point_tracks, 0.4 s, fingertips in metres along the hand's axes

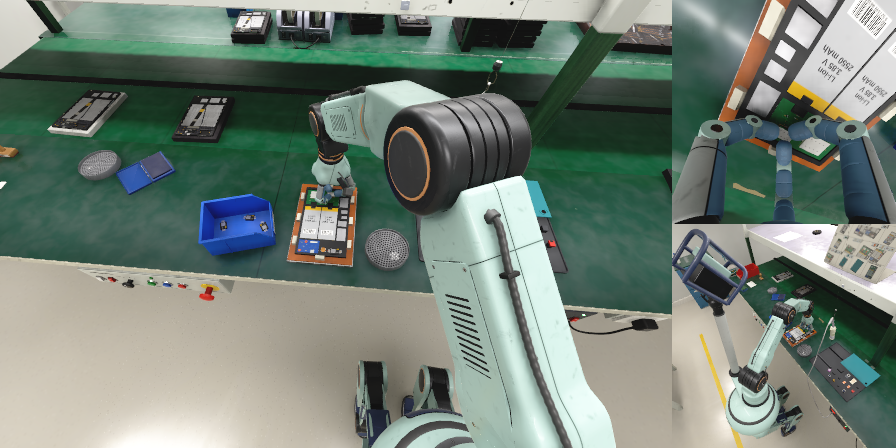R -13 -81 774, -1 53 85, -100 -6 3, 13, tips 0 -14 132, 12 7 132, -13 7 133. Base. Head 5 58. Camera 636, 0 -53 -85
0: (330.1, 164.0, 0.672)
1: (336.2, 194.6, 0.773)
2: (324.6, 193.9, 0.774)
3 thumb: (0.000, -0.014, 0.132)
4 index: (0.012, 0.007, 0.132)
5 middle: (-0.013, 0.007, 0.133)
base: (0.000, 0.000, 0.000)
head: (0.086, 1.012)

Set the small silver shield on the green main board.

0: (330.1, 164.6, 0.674)
1: (333.9, 194.9, 0.775)
2: (326.8, 194.5, 0.776)
3 thumb: (0.000, -0.013, 0.131)
4 index: (0.007, 0.005, 0.129)
5 middle: (-0.008, 0.006, 0.130)
